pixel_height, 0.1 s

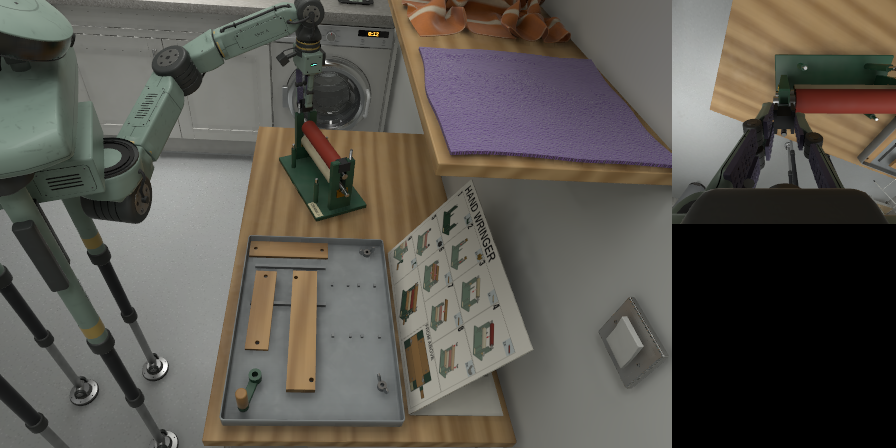R -40 670 1163, -1 100 -1, 43 0 -90, 24. Base. Camera 890, 5 71 70, 100 -7 0

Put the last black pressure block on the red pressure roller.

R305099215500500500476 B500500500
